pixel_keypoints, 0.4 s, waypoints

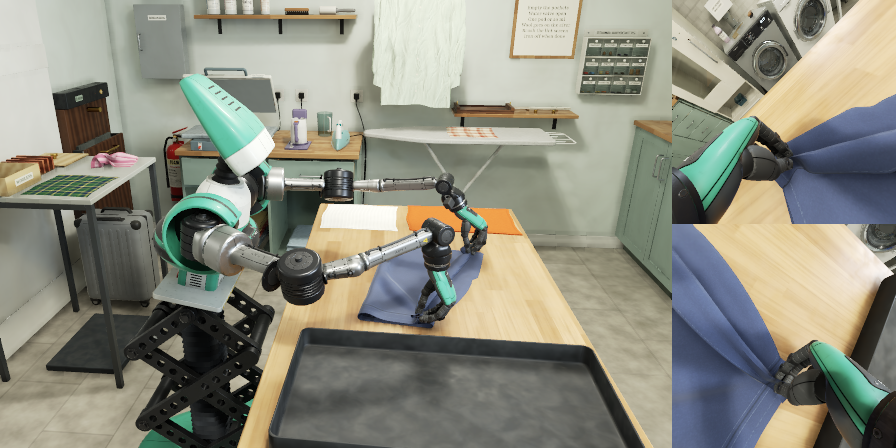R 211 215 1370, -55 72 42, 80 59 4, 1, tips 16 41 125, 22 57 126, 5 56 125, -13 51 121, -28 53 109. L 413 78 1720, -6 92 38, -97 -14 18, 0, tips 14 -42 125, 20 -56 127, 5 -54 126, -13 -47 121, -28 -48 109. Base. Camera 879, 0 -93 -37

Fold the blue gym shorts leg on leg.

R615577500579623500589634499t499487500i499515501m499516501r499523502l497522503 L638482500627535500637537499t501512500i501485500m498486500r498475503l497475503 B500500500
